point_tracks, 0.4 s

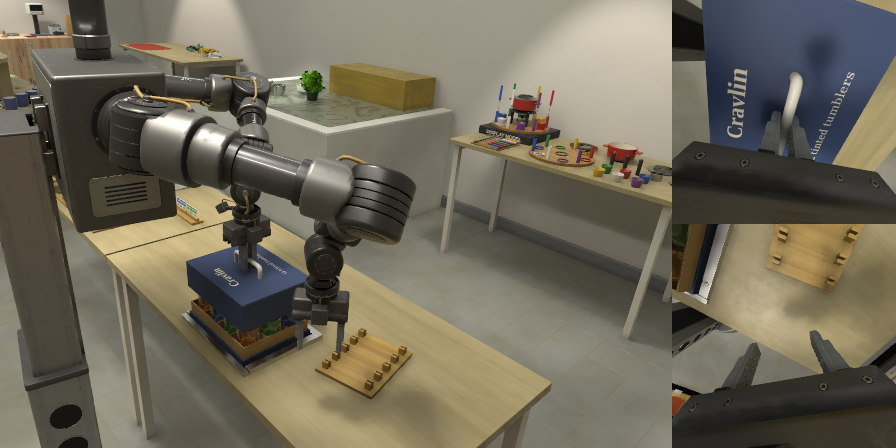R -34 250 1112, -5 91 42, 100 7 -3, 70. L -223 102 1346, -4 91 41, 75 -24 62, 11. Base. Camera 1654, 4 -91 -41
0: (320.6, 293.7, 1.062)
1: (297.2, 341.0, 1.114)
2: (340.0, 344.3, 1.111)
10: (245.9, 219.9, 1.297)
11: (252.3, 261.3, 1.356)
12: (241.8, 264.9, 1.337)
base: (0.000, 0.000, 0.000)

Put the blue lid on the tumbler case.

0: (320.5, 293.6, 1.063)
1: (297.1, 340.9, 1.114)
2: (339.9, 344.2, 1.111)
10: (246.1, 232.8, 1.312)
11: (250.6, 273.9, 1.367)
12: (243.9, 276.3, 1.355)
